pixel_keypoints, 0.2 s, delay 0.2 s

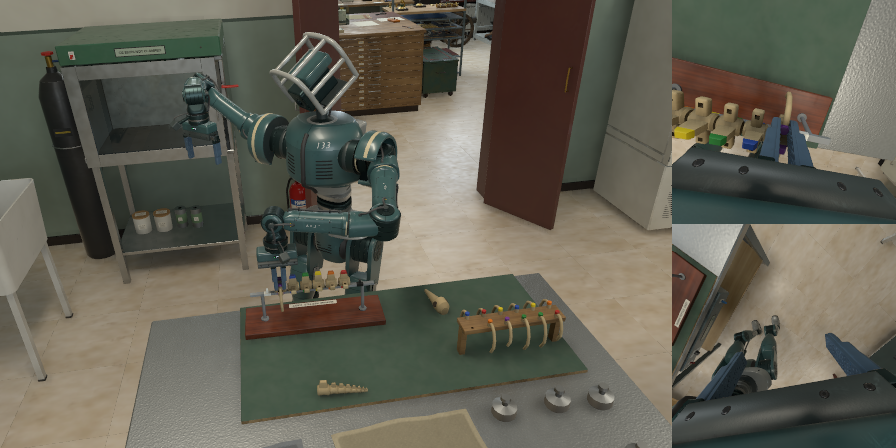R -433 -220 1785, 3 87 49, -86 -23 46, 110. L -161 176 1559, 4 90 44, -99 10 -11, 11. Base. Camera 1079, -3 -87 -49

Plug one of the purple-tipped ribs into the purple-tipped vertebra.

R363347500 L440537502440592502447590501 B500500500
